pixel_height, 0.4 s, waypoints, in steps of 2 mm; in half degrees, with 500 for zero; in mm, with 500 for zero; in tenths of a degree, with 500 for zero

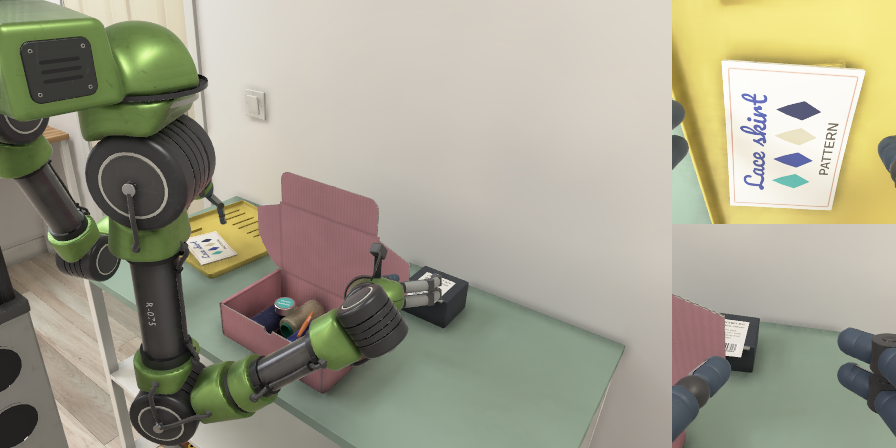R 143 500 775, 63 24 74, 77 -24 -58, 64, tips 0 -41 145, 12 40 147, -12 40 147. L -370 684 1340, 0 100 0, 83 0 56, 116, tips 0 67 146, 12 -66 147, -12 -66 147. Base. Camera 1553, 1 45 89, 100 -2 0

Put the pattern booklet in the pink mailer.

R412281526500500500501t500500500i500501500m500501500 L200237409501498500501t500499500i500500500m500499500 B500500500
